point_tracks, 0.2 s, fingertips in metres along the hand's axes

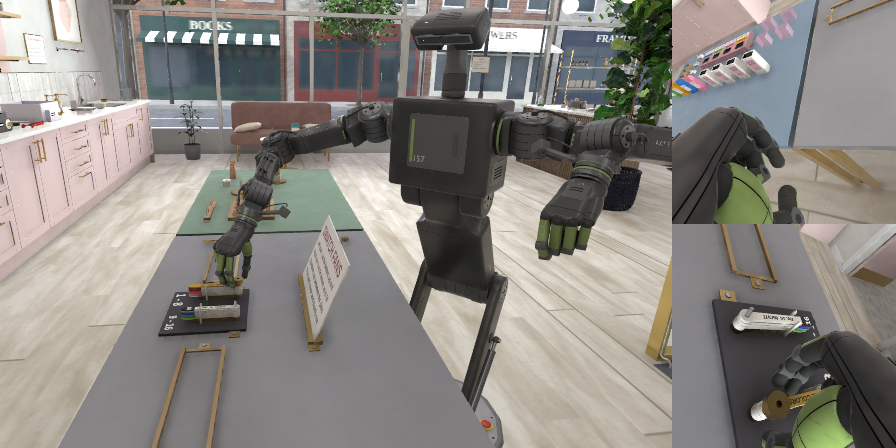R -248 137 1146, -2 95 31, -53 26 -81, 38, tips 12 17 124, 24 70 126, 6 71 125, -10 41 65, -22 39 60. L 364 60 766, -2 95 31, 74 -20 65, 8, tips 17 -30 107, 18 -64 108, 7 -43 74, -10 -40 66, -22 -39 60. Base. Camera 561, 2 -95 -32
0: (234.1, 232.4, 1.108)
1: (244.2, 273.3, 1.170)
2: (228.0, 281.5, 1.122)
3 thumb: (0.012, 0.017, 0.124)
4 index: (0.024, 0.070, 0.126)
5 middle: (0.006, 0.071, 0.125)
6 ring: (-0.010, 0.041, 0.065)
7 little: (-0.022, 0.039, 0.060)
10: (563.7, 189.0, 0.729)
11: (554.7, 256.3, 0.776)
12: (547.4, 260.5, 0.757)
13 thumb: (0.017, -0.030, 0.107)
14 index: (0.018, -0.064, 0.108)
15 middle: (0.007, -0.043, 0.074)
16 ring: (-0.010, -0.040, 0.066)
17 little: (-0.022, -0.039, 0.060)
base: (0.000, 0.000, 0.000)

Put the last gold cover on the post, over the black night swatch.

0: (234.3, 232.3, 1.108)
1: (243.8, 273.5, 1.167)
2: (228.9, 281.0, 1.124)
3 thumb: (0.014, 0.022, 0.124)
5 middle: (0.006, 0.070, 0.125)
6 ring: (-0.010, 0.040, 0.066)
7 little: (-0.021, 0.039, 0.060)
10: (564.4, 189.0, 0.729)
11: (555.3, 256.4, 0.776)
12: (548.1, 260.5, 0.757)
15 middle: (0.007, -0.044, 0.073)
17 little: (-0.021, -0.040, 0.059)
